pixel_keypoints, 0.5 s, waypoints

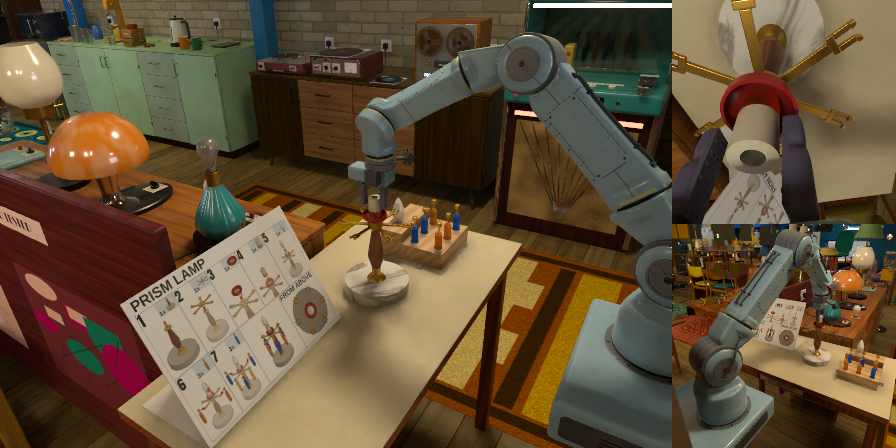R 105 -48 1169, 7 88 47, 80 23 -55, 42. Camera 760, -6 -88 -47

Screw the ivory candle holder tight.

R543393508531466495557464520
